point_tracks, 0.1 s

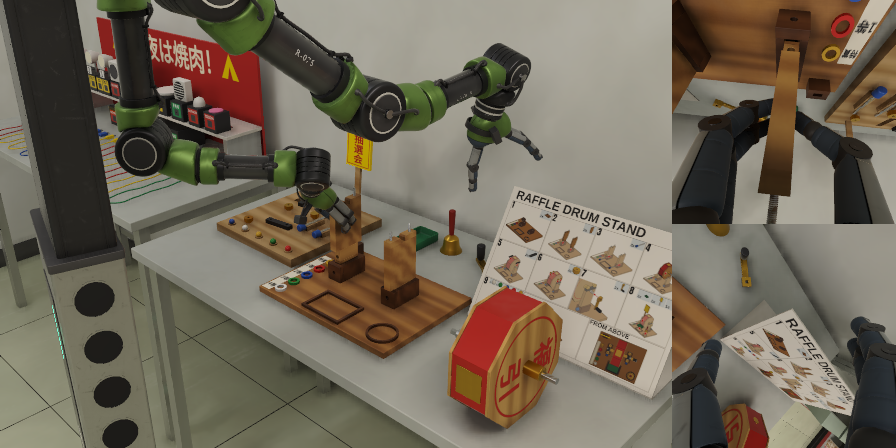R 353 -117 1594, 41 67 62, 88 -48 -6, 126, tips 0 -75 146, 12 74 147, -12 74 147. L 13 -2 1755, 48 57 67, -67 -26 70, 11, tips 0 14 144, 12 -14 146, -12 -14 146. Base. Camera 905, -3 -90 -43
0: (486.5, 124.7, 1.519)
1: (471.8, 184.1, 1.598)
2: (533.5, 150.8, 1.589)
3: (0.000, -0.075, 0.146)
4: (0.012, 0.074, 0.147)
5: (-0.012, 0.074, 0.147)
10: (314.8, 191.0, 1.675)
11: (336.2, 220.3, 1.765)
12: (345.0, 223.7, 1.744)
13: (0.000, 0.014, 0.144)
14: (0.012, -0.014, 0.146)
15: (-0.012, -0.014, 0.146)
base: (0.000, 0.000, 0.000)

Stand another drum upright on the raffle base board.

0: (486.4, 124.7, 1.519)
1: (471.8, 184.2, 1.598)
2: (533.5, 150.8, 1.589)
10: (314.8, 193.8, 1.677)
11: (337.6, 223.5, 1.764)
12: (343.5, 225.7, 1.750)
13: (0.000, -0.023, 0.118)
14: (0.012, 0.020, 0.126)
15: (-0.012, 0.022, 0.125)
